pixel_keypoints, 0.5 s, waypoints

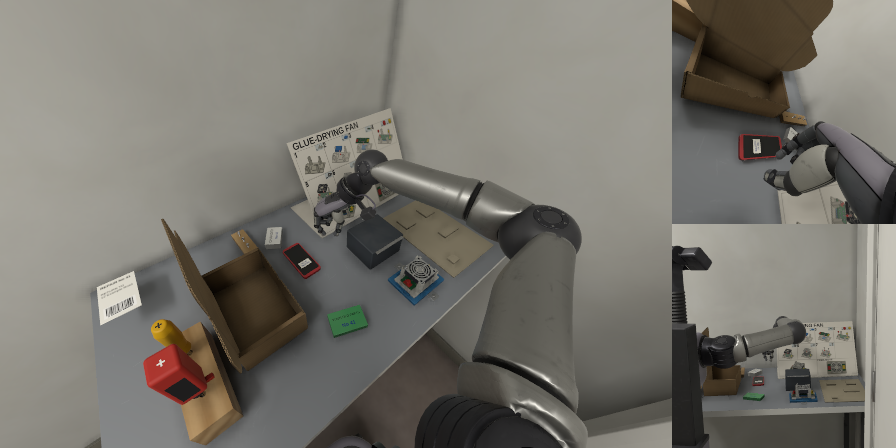R -16 20 634, 5 74 67, -99 -4 13, 9, tips 12 24 105, 13 54 105, 5 37 62, -8 34 55. Base. Head -27 44. Camera 595, 0 -72 -70

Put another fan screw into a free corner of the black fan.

R416464617430519597422510615t500501500i500500500m500500499r500500500 B500500500
